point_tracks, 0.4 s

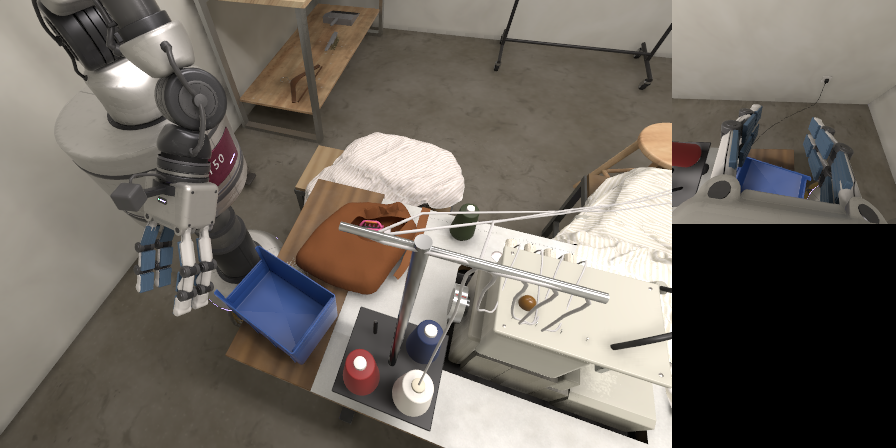R -232 90 480, -20 95 24, -85 -29 44, 70. Camera 810, -8 -56 -83
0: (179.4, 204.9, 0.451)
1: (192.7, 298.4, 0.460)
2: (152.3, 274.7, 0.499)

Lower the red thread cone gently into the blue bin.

0: (235.5, 219.4, 0.434)
1: (268.9, 307.0, 0.458)
2: (214.6, 297.8, 0.479)
